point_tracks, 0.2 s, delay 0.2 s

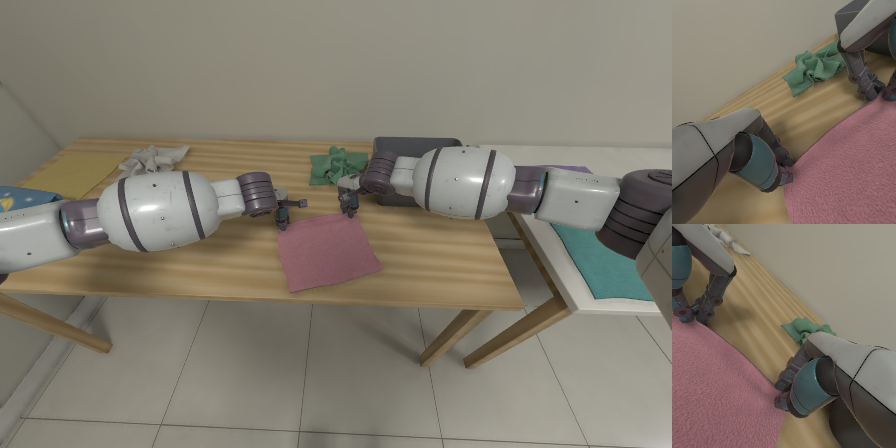R 41 -46 829, 0 65 76, -43 -68 59, 2, tips 21 43 154, 30 66 156, 6 65 156. L -166 -6 794, 0 66 75, 11 75 -65, 0, tips 21 -45 154, 30 -65 156, 6 -63 155. Base. Head 0 49. Camera 1396, 0 -66 -75
0: (349.2, 180.4, 0.739)
1: (349.1, 211.2, 0.823)
2: (345.9, 206.8, 0.836)
3: (0.021, 0.043, 0.154)
4: (0.030, 0.066, 0.156)
5: (0.006, 0.065, 0.156)
10: (275.4, 192.6, 0.703)
11: (282.1, 223.6, 0.787)
12: (282.2, 218.8, 0.800)
13: (0.021, -0.045, 0.154)
14: (0.030, -0.065, 0.156)
15: (0.006, -0.063, 0.155)
base: (0.000, 0.000, 0.000)
head: (-0.001, 0.851)

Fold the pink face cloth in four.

0: (349.6, 181.3, 0.741)
1: (349.3, 211.7, 0.825)
2: (346.5, 207.8, 0.837)
3: (0.025, 0.075, 0.142)
4: (0.028, 0.043, 0.146)
5: (0.007, 0.056, 0.151)
10: (275.4, 194.0, 0.706)
11: (282.0, 224.7, 0.790)
12: (282.1, 220.0, 0.803)
13: (0.025, -0.077, 0.141)
14: (0.028, -0.042, 0.145)
15: (0.007, -0.053, 0.150)
